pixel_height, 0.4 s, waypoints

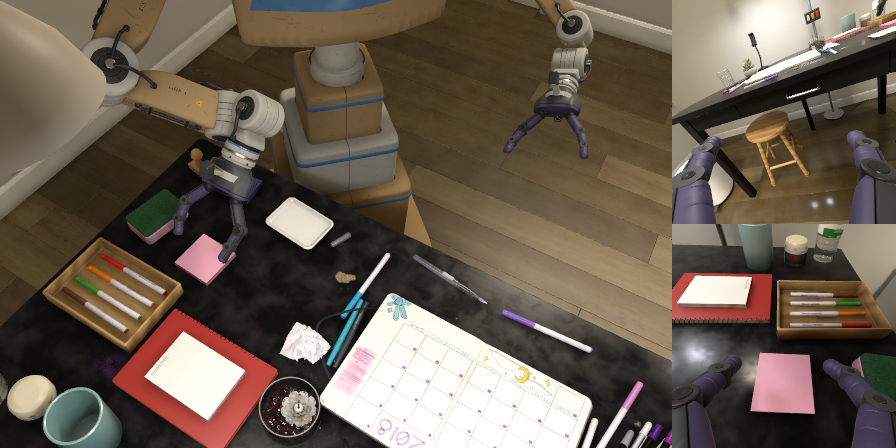R -233 813 576, -43 64 -64, -83 0 57, 85, tips 0 -52 146, 0 49 147. L 423 858 832, -36 21 -91, -85 32 41, 126, tips 0 75 146, 0 -74 147. Camera 874, 0 80 60, 100 0 0

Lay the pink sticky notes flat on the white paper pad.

R201239060501500500504t500499500i500504500 L545149016500500500500
